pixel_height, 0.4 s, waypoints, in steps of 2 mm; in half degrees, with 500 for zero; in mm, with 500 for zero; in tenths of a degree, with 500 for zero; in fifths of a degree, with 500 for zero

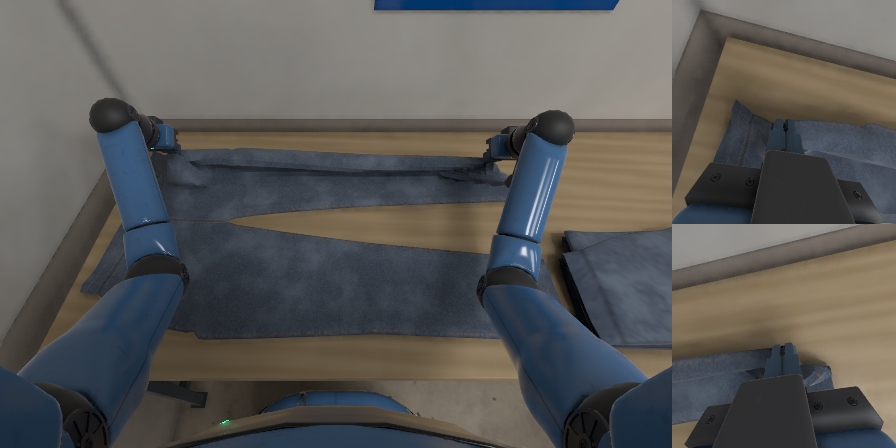R 403 562 607, -1 82 57, 100 1 0, 5. L -422 547 622, -3 82 56, 100 0 5, 5. Base. Head 0 55. Camera 1445, 0 82 57, 100 0 0

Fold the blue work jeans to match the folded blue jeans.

R490155443500500499495 L171147451500500501495 B500500500 E501500
